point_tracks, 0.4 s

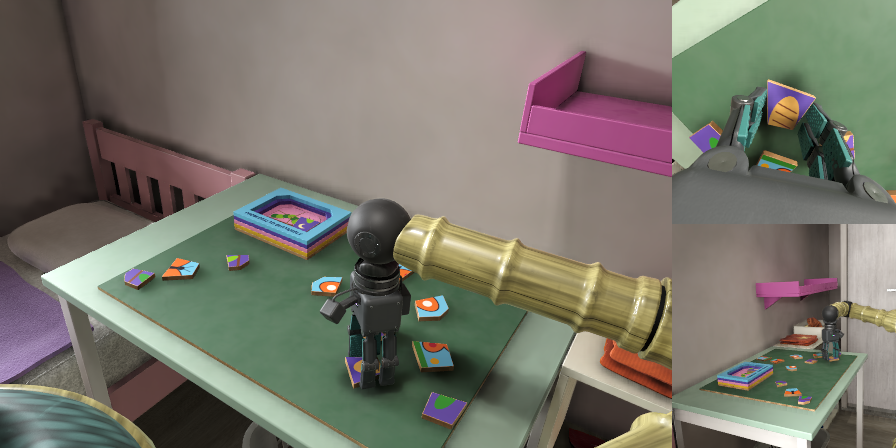R 54 211 814, -2 87 48, -25 -47 85, 53. Camera 619, 2 -87 -49
0: (374.1, 297.3, 0.756)
1: (377.3, 377.4, 0.783)
2: (362.9, 344.4, 0.845)

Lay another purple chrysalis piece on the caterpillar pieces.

0: (357.6, 248.5, 0.791)
1: (363.4, 325.9, 0.820)
2: (347.1, 300.0, 0.877)
